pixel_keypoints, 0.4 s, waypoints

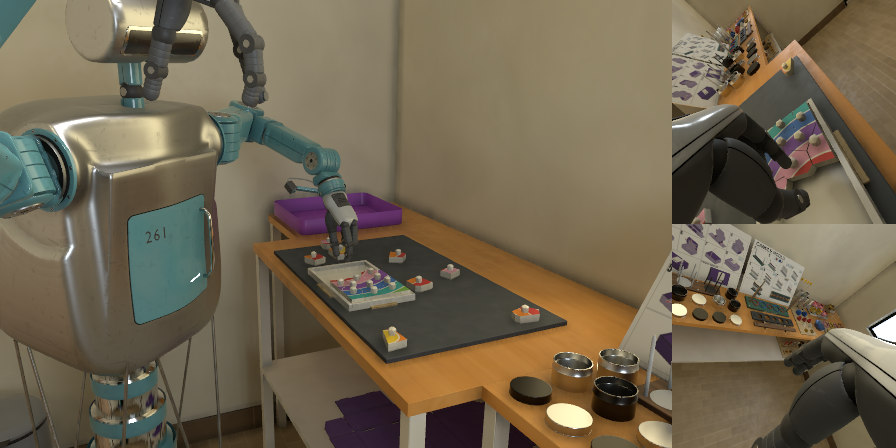R -125 -125 544, 0 96 26, 91 11 -40, 96, tips 15 -12 123, 21 106 124, 4 106 125. L 13 67 1329, 1 96 26, -54 -21 81, 17, tips 15 -25 124, 15 -69 126, 6 -45 70. Base. Camera 496, 0 -97 -26

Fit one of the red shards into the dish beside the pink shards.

R357113500 L483450592476519586491523595t500500500i500500500m500500502
